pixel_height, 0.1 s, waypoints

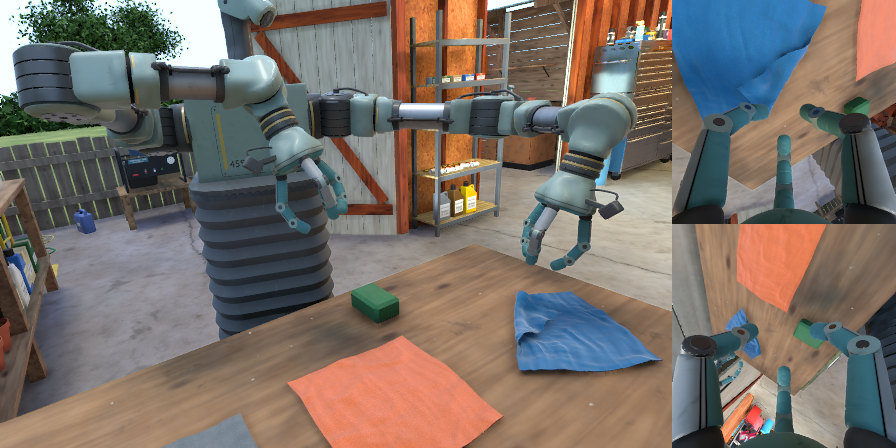R -33 196 624, 39 89 -25, -29 38 88, 67, tips 0 -41 146, 36 21 147, -36 21 147. L 335 305 634, -34 94 -4, -72 -29 -63, 41, tips 0 29 147, 25 -14 147, -25 -14 147. Camera 428, -2 33 95, 100 8 0

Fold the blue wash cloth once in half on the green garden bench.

R328221217493479499499t500500500i500500499m500500499 L540260113500502492501t500500500i501500499m499500500
